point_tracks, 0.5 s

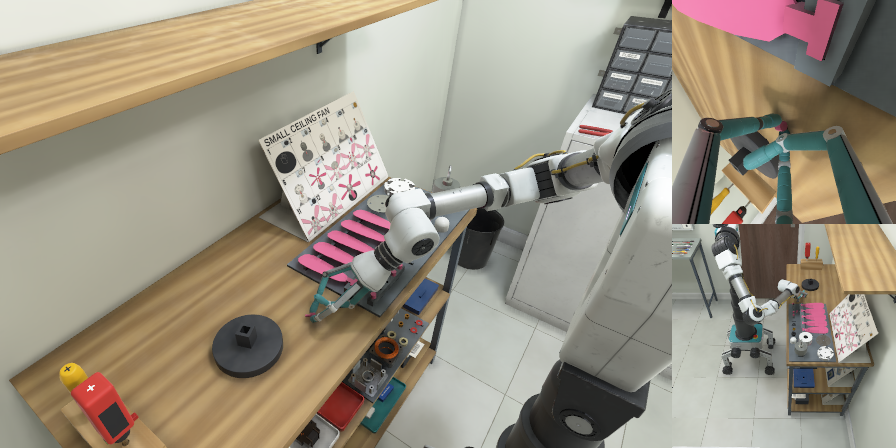R -44 203 938, -70 63 35, 49 77 -41, 28, tips 0 -10 199, -33 -19 152, -11 7 201. Base. Camera 1544, 0 -79 -61
0: (353.6, 282.3, 0.896)
1: (310.6, 304.2, 0.948)
2: (320.5, 322.4, 0.928)
3: (0.000, -0.010, 0.199)
4: (-0.033, -0.019, 0.152)
5: (-0.011, 0.007, 0.201)
base: (0.000, 0.000, 0.000)

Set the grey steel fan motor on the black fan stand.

0: (354.7, 271.6, 0.879)
1: (314.4, 298.5, 0.930)
2: (321.9, 311.0, 0.917)
3: (0.000, -0.004, 0.197)
4: (-0.032, -0.018, 0.152)
5: (-0.005, -0.001, 0.198)
